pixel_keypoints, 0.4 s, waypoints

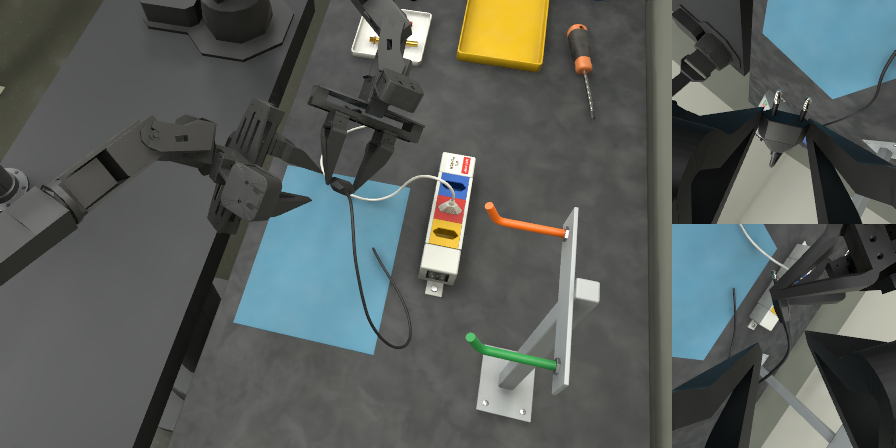R -33 -47 701, 77 18 61, 40 -88 -25, 35. L 9 -57 760, -32 94 9, 91 28 31, 34. Camera 789, -3 -49 -87

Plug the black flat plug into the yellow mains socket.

R425414564498475553513422556 L536303500521441498492426502
